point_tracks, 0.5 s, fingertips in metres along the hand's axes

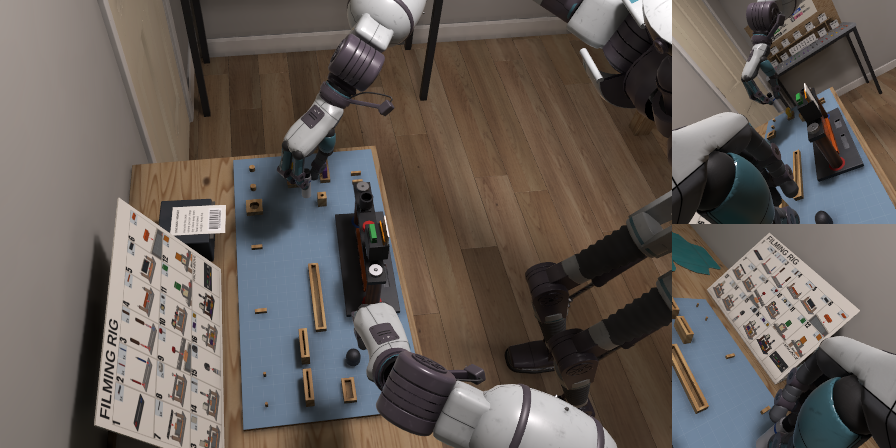R -59 -98 1321, -8 64 77, -79 42 -44, 10, tips 22 41 153, 33 72 154, 9 72 155. L 64 208 1074, -9 44 90, 33 86 -39, 10, tips 22 -43 153, 33 -73 155, 9 -73 154. Base. Camera 1167, 1 -61 -79
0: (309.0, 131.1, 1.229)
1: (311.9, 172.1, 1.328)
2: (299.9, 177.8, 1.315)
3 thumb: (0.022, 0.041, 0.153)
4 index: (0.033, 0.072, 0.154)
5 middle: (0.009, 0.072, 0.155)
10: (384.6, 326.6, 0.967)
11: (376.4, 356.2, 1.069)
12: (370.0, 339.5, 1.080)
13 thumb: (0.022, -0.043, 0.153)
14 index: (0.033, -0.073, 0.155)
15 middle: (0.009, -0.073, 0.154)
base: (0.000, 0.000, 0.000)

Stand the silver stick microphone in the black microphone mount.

0: (364.8, 121.9, 1.157)
1: (361.9, 166.9, 1.254)
2: (353.8, 170.9, 1.245)
3 thumb: (0.022, 0.052, 0.150)
4 index: (0.033, 0.068, 0.153)
5 middle: (0.009, 0.066, 0.152)
10: (384.9, 326.4, 0.967)
11: (376.6, 356.2, 1.068)
12: (370.2, 339.3, 1.080)
